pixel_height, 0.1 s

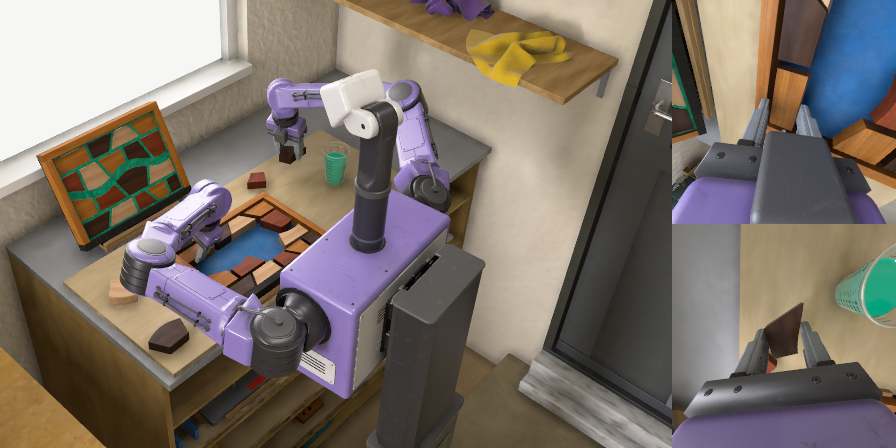R -55 1358 1861, 9 97 21, 92 0 -40, 46. L -271 1401 1504, -26 94 23, 71 34 -62, 41. Base. Camera 1457, 3 65 76, 100 -5 0

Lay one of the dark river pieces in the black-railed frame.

R276167099499512500497 L193247063499500500500 B500500500
